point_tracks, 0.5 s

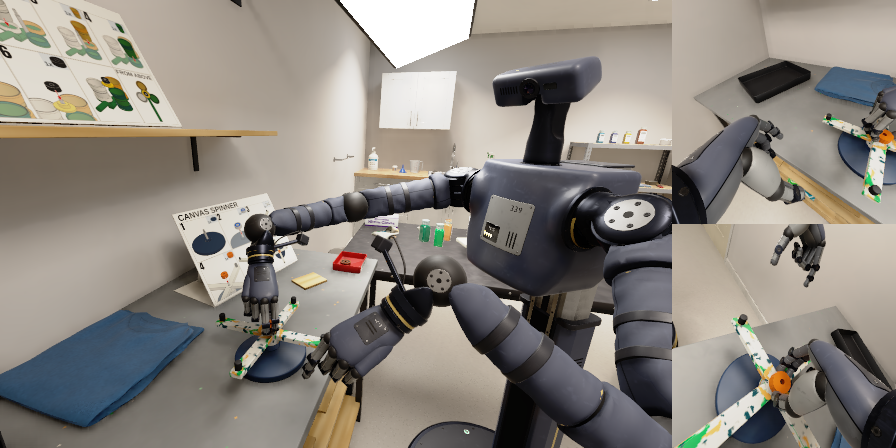R -150 227 714, -3 96 28, 22 28 -93, 26, tips 14 26 124, 24 68 125, 6 67 125, -10 40 65, -21 39 59. L -6 224 516, -32 71 63, 80 -15 58, 55, tips 15 1 125, 15 -94 125, 6 -44 74, -10 -40 66, -22 -39 60. Camera 512, 2 -96 -28
0: (267.2, 274.7, 0.680)
1: (268.7, 317.0, 0.736)
2: (269.2, 328.7, 0.693)
3: (0.014, 0.026, 0.124)
4: (0.024, 0.068, 0.125)
5: (0.006, 0.067, 0.125)
6: (-0.010, 0.040, 0.065)
7: (-0.021, 0.039, 0.059)
10: (357.8, 321.6, 0.441)
11: (349.1, 350.4, 0.537)
12: (312.1, 368.6, 0.494)
13: (0.015, 0.001, 0.125)
14: (0.015, -0.094, 0.125)
15: (0.006, -0.044, 0.074)
16: (-0.010, -0.040, 0.066)
17: (-0.022, -0.039, 0.060)

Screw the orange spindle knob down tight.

0: (267.7, 274.9, 0.679)
1: (274.2, 319.7, 0.726)
2: (265.1, 326.1, 0.701)
3: (0.018, 0.051, 0.116)
4: (0.022, 0.055, 0.121)
5: (0.006, 0.053, 0.120)
6: (-0.010, 0.040, 0.059)
7: (-0.021, 0.040, 0.055)
10: (357.9, 321.4, 0.441)
11: (349.1, 350.3, 0.538)
12: (312.2, 368.4, 0.494)
13: (0.015, 0.001, 0.124)
14: (0.015, -0.095, 0.125)
17: (-0.021, -0.039, 0.060)
